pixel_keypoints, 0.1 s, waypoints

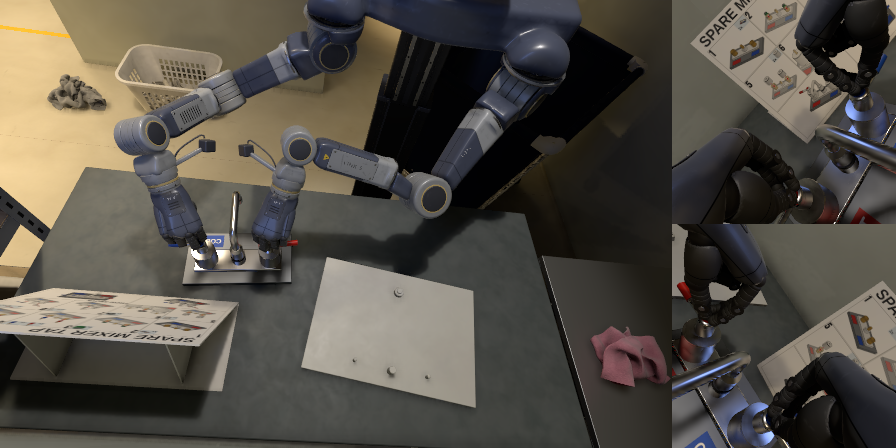R -304 30 749, -12 51 85, 48 78 -40, 0, tips 15 42 124, 24 50 125, 6 51 124, -10 41 61, -21 40 55. L -154 36 777, -13 51 85, 36 -78 52, 0, tips 15 -43 125, 23 -52 125, 6 -50 124, -10 -41 62, -21 -40 56. Base. Camera 828, 12 -51 -85

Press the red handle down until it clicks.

R346475499359514500362525500t500503499i499498499m500499500r500500500l501500500 L429486517435521515431531515t501489496i499502499m500504500r500500499l500499500 B500500500
